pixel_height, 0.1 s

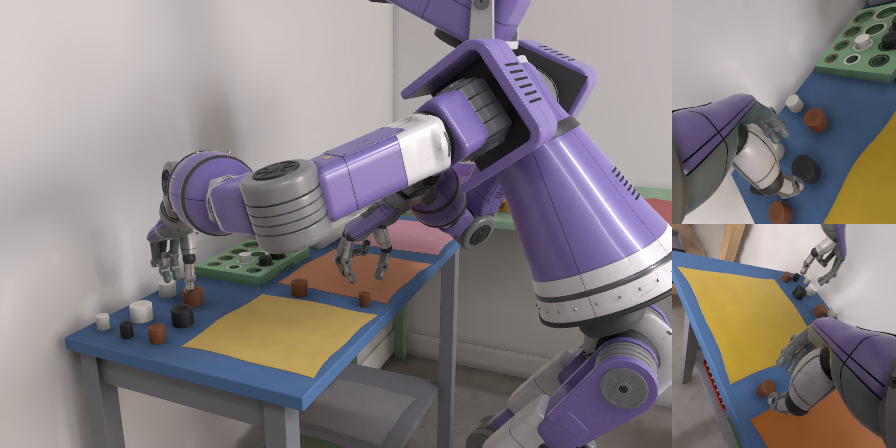R 46 419 1122, 0 100 0, -99 0 -14, 35, tips 15 22 124, 24 72 125, 6 71 125, -10 40 66. L -287 397 1056, 0 100 0, 62 0 -79, 55, tips 15 -12 124, 24 -82 125, 6 -82 125, -10 -40 66. Base. Camera 484, -1 27 96, 100 2 0

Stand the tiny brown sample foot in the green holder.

R364277057500500500499t500500500i500499500m500499500r500500500 L179278087500500500501t500500500i500499500m500500500r500500500 B500500500
